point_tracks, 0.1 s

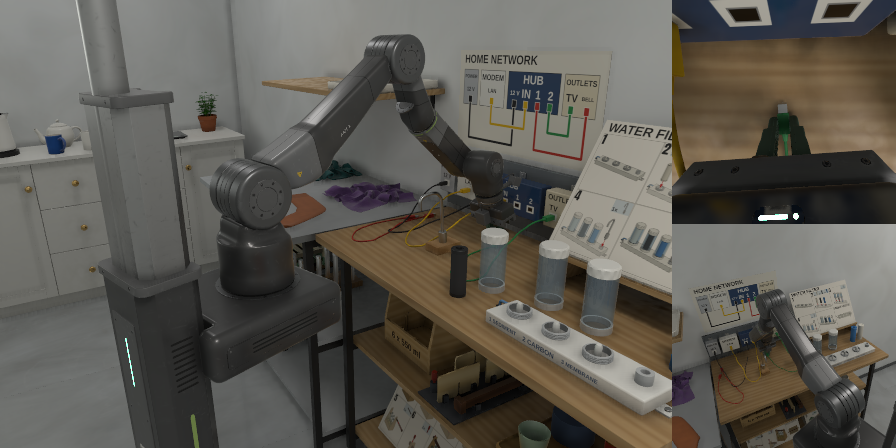R 430 47 1433, 28 85 45, 52 26 -81, 14. Base. Camera 1344, -3 -94 -33
0: (489.7, 201.7, 1.379)
1: (491.7, 238.9, 1.447)
2: (501.4, 242.5, 1.419)
base: (0.000, 0.000, 0.000)

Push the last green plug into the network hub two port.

0: (489.6, 200.2, 1.377)
1: (493.6, 238.3, 1.440)
2: (499.3, 240.4, 1.423)
